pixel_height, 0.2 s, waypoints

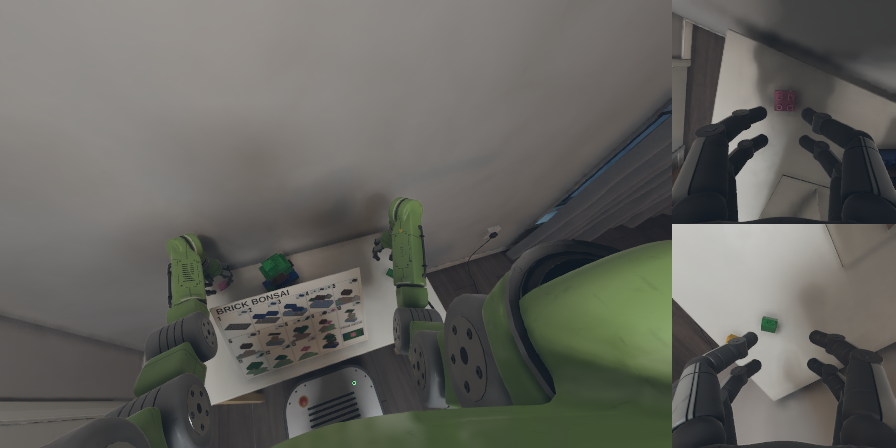R 194 779 424, -1 100 -1, -96 0 27, 57, tips 18 -37 147, 18 36 146, -18 36 147, -18 -36 147. L -433 849 348, 0 100 0, 80 0 60, 38, tips 18 27 147, 18 -27 147, -18 -27 147, -18 27 147. Base. Camera 909, 0 81 59, 100 0 0

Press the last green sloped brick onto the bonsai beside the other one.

R394258098501525499501t500500500i500500501m500500500r500500500 L218283060500500500501t500500500i500500500m500500500r500501500 B500500500
